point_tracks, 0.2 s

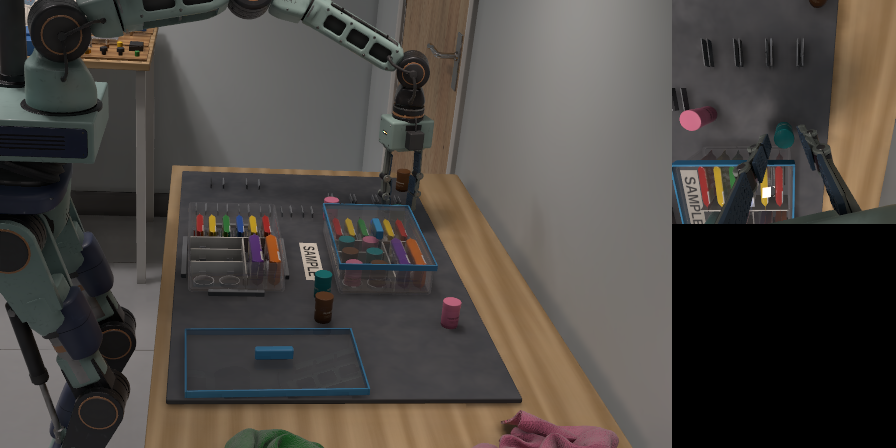R 131 -49 1990, -8 92 40, 92 -8 37, 46. Base. Camera 822, 8 -91 -41
0: (403.6, 145.3, 1.942)
1: (383.4, 200.8, 1.978)
2: (411.6, 198.4, 2.002)
base: (0.000, 0.000, 0.000)

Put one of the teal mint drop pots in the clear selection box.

0: (403.4, 145.9, 1.943)
1: (383.5, 201.5, 1.978)
2: (411.7, 199.0, 2.003)
